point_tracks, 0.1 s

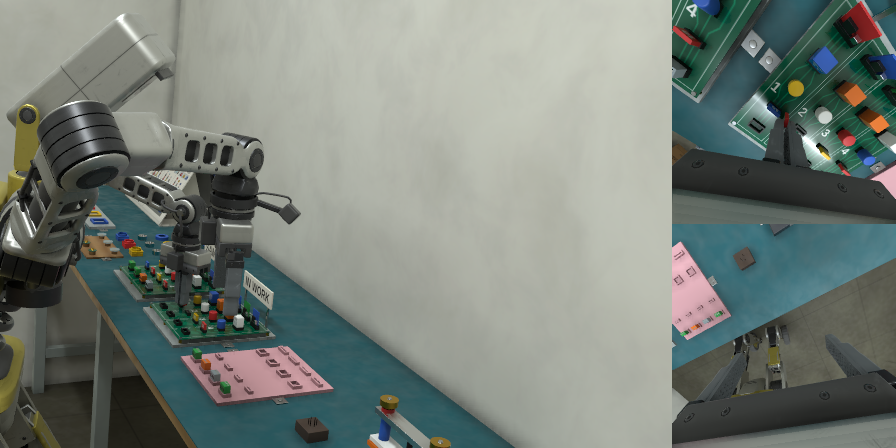R -166 103 1232, -12 96 24, 26 26 -93, 110. L -350 169 1870, -12 96 24, 85 23 -48, 4. Base. Camera 695, 12 -96 -24
0: (231.5, 214.4, 1.204)
1: (218.8, 277.7, 1.293)
2: (230.1, 307.3, 1.172)
10: (185.2, 246.7, 1.842)
11: (185.0, 298.6, 1.864)
12: (177.1, 295.8, 1.876)
base: (0.000, 0.000, 0.000)

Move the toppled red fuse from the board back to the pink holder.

0: (231.4, 214.4, 1.204)
1: (218.7, 277.7, 1.293)
2: (230.0, 307.3, 1.172)
10: (187.4, 240.9, 1.832)
11: (186.5, 292.9, 1.855)
12: (179.8, 290.6, 1.865)
